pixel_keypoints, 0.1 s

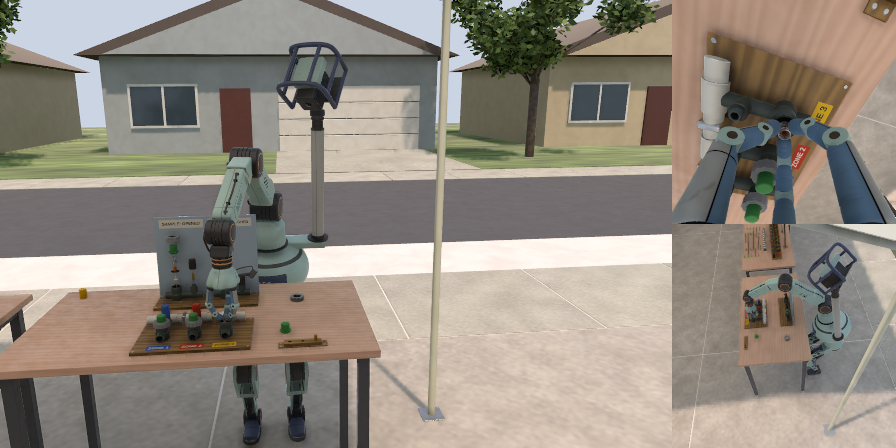R -327 267 1532, 1 97 23, -10 23 -97, 12, tips 0 -13 146, 12 7 147, -12 7 146. Base. Camera 685, -1 -97 -23

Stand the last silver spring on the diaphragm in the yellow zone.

R387576500390632497388635504t500501499i498499499m502499499 B500500500
